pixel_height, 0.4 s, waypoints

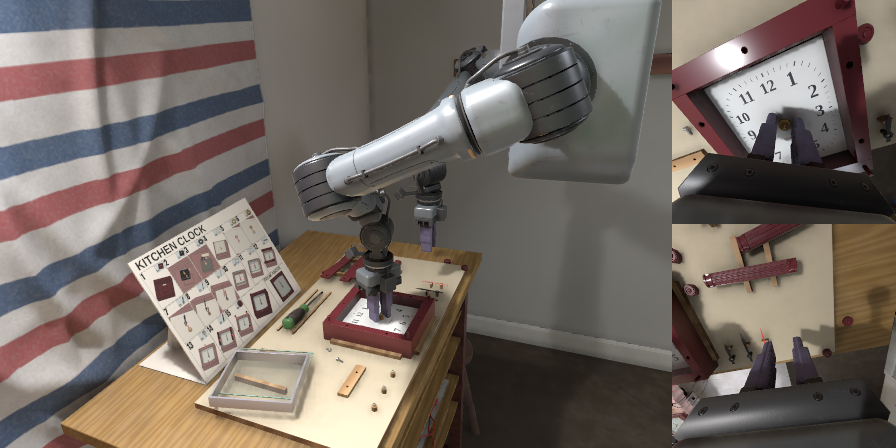R 217 581 1256, 0 100 0, 45 0 89, 26. L 65 645 1027, 0 100 0, 85 0 53, 24. Base. Camera 697, -2 37 93, 100 6 0

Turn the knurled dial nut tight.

R428244117 L379313051499396500500
